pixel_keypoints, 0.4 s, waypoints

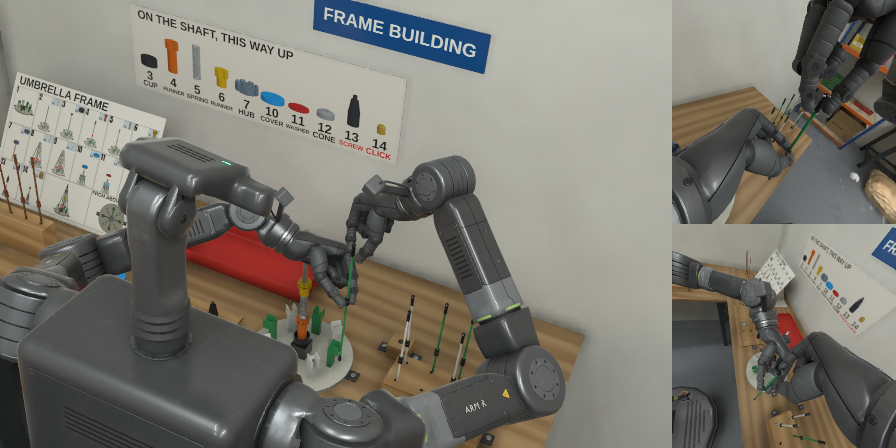R 33 43 1407, -32 83 46, -44 -56 71, 5, tips 15 33 124, 16 62 126, 7 44 71, -10 41 63, -22 40 57. L 18 124 1465, 36 90 -27, -85 20 -48, 0, tips 15 -36 124, 16 -54 125, 6 -45 65, -10 -42 57, -22 -41 52. Base. Camera 1247, 6 -80 -59

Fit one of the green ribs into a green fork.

R554387483t500500500i500500500m500500502r500500503l501499503 L476516501500612502509608502t501493498i501507497m500500500r500500500l500500500 B500500500
